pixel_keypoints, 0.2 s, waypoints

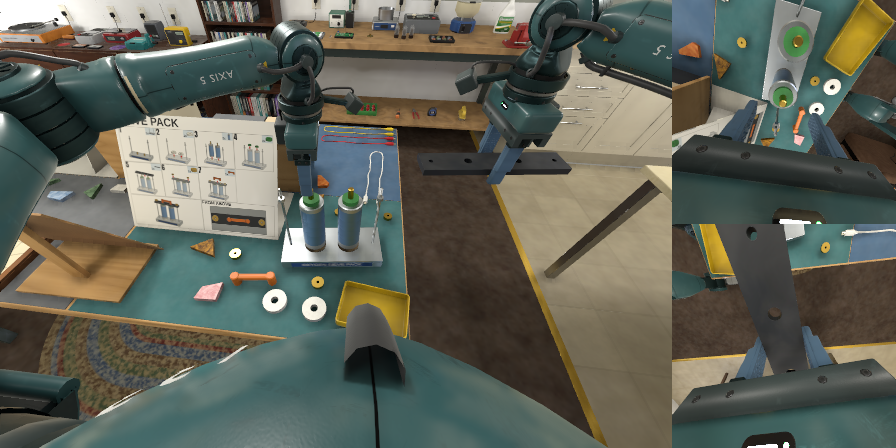R 265 -99 456, 0 66 76, -1 -75 66, 47. L -55 -94 512, -1 66 75, 1 75 -66, 72. Base. Head 6 49. Camera 1378, 0 -66 -75

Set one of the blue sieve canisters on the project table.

R707303490674427499660397483 L466339505470450506473406505 B500500500 E498499
